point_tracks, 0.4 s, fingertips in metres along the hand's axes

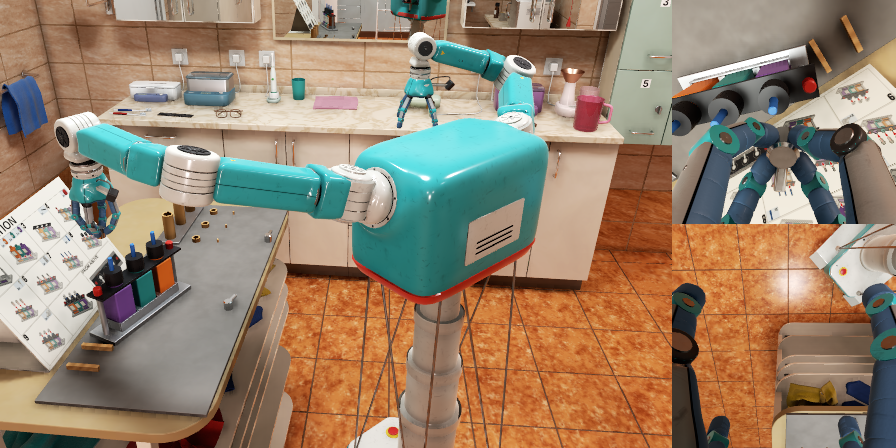R 241 -310 1766, 0 89 46, -77 29 -57, 126, tips 0 -73 123, 72 0 123, 0 72 123, -72 0 123. L -499 11 1252, 0 89 46, 6 46 -88, 15, tips 0 14 122, 14 0 122, 0 -15 122, -15 0 122. Base. Camera 868, 0 -88 -47
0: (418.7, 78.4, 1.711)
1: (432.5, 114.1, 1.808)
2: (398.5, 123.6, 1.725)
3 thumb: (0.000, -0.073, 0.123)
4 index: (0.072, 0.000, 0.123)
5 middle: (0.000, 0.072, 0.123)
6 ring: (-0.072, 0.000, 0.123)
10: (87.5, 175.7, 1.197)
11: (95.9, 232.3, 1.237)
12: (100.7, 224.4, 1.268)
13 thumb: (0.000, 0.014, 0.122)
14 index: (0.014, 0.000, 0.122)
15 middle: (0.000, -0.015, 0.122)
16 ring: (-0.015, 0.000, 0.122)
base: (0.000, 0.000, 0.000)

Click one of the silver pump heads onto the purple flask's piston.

0: (418.7, 78.5, 1.711)
1: (432.5, 114.1, 1.808)
2: (398.5, 123.7, 1.725)
10: (94.9, 191.5, 1.227)
11: (105.4, 244.3, 1.274)
12: (105.0, 240.0, 1.291)
13 thumb: (0.000, -0.003, 0.112)
14 index: (-0.010, 0.000, 0.107)
15 middle: (0.000, 0.009, 0.107)
16 ring: (0.009, 0.000, 0.107)
